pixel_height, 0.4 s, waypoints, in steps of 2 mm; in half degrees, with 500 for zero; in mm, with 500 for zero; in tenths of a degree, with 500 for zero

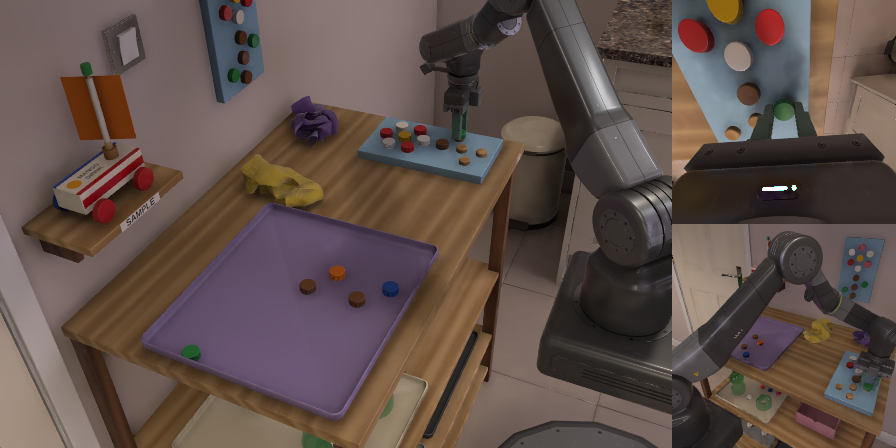R 241 864 1456, 0 100 -1, 45 0 89, 29. Base. Camera 1750, -3 61 79, 100 6 0

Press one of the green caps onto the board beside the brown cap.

R458135436500500500490 B500500500
